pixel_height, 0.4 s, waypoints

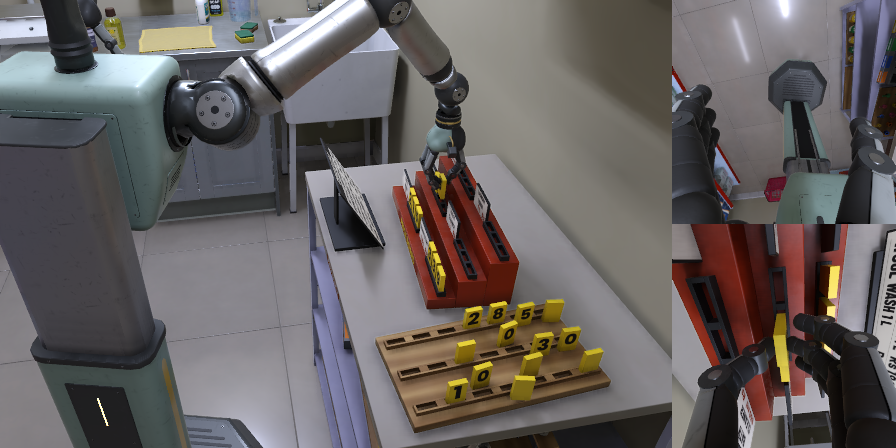R 261 741 1255, 1 100 0, -100 1 -8, 6, tips 0 -15 145, 23 18 147, 0 9 147, -23 18 147. L -555 456 1289, 0 100 0, 100 0 -9, 126, tips 0 76 145, 23 -74 147, 0 -74 147, -23 -74 147. Base. Camera 890, 0 57 82, 100 0 0

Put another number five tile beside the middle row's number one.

R441178145500500500494t500505498i500501500m500492496r500501500 L090062433500500500500 B500500500
